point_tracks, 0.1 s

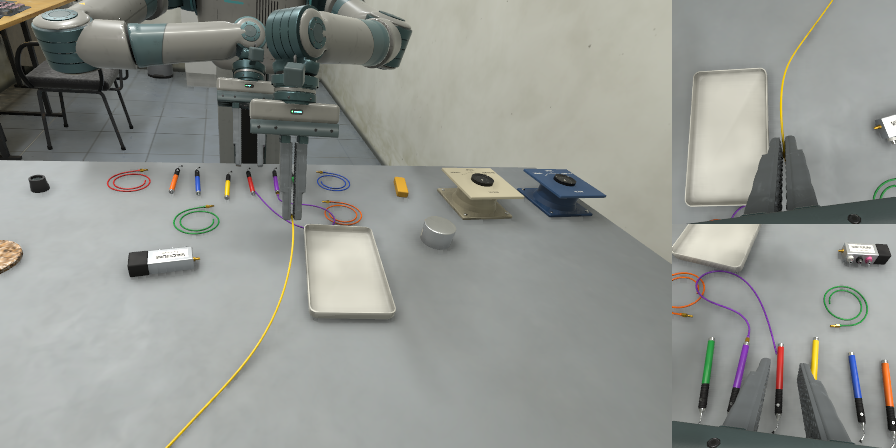R -185 -135 820, 0 100 1, -97 0 -24, 33. L -70 -20 609, -5 97 22, -97 0 -24, 5. Camera 427, 13 -82 -56
0: (248.2, 103.5, 0.819)
1: (261.1, 160.2, 0.826)
2: (235.6, 159.3, 0.813)
10: (292.9, 133.1, 0.582)
11: (282.9, 210.6, 0.606)
12: (298.7, 210.6, 0.612)

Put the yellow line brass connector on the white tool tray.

0: (265.1, 100.3, 0.841)
1: (279.4, 155.7, 0.850)
2: (251.1, 154.6, 0.835)
10: (320.8, 160.1, 0.577)
11: (313.4, 239.5, 0.583)
12: (326.5, 239.3, 0.588)
